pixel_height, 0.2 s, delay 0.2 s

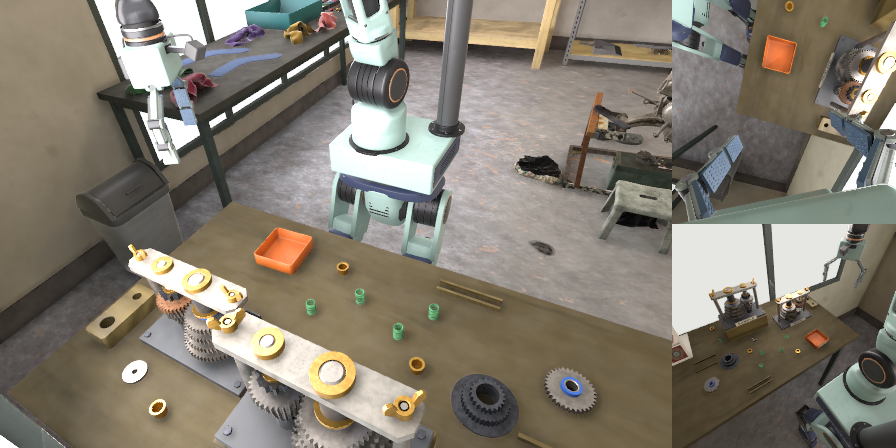R -315 353 687, 0 100 0, 6 0 -100, 138. Base. Camera 649, -5 64 77, 100 7 0

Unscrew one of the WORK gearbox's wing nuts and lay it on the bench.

R175142302500510500500 B500500500
